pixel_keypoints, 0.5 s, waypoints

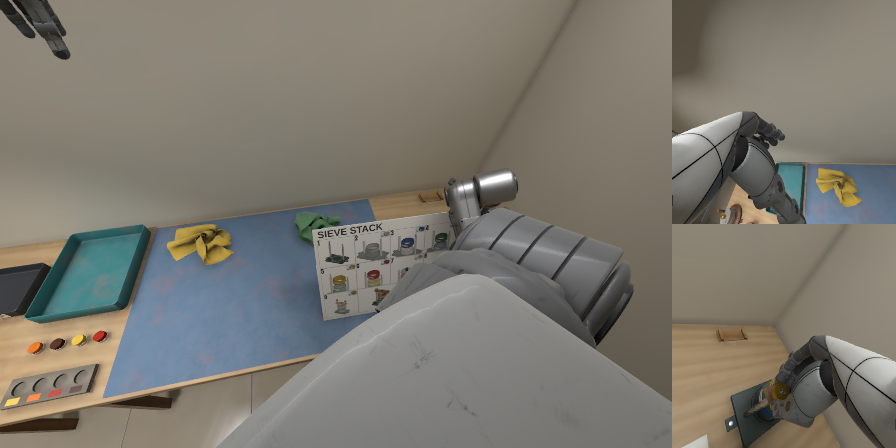R 420 -30 785, -1 62 79, 66 -59 46, 24, tips 15 31 134, 25 71 135, 6 70 135, -12 65 132. L -396 -266 353, 0 62 78, 69 57 -45, 104, tips 9 10 133, 25 -112 135, 6 -113 135, -11 -113 131. Base. Head -43 52. Camera 782, 0 -62 -79

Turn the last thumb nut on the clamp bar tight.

R650443500637494492627476507t500498500i500502499m500503500r500504500 L130085490229233492213203493 B500500500
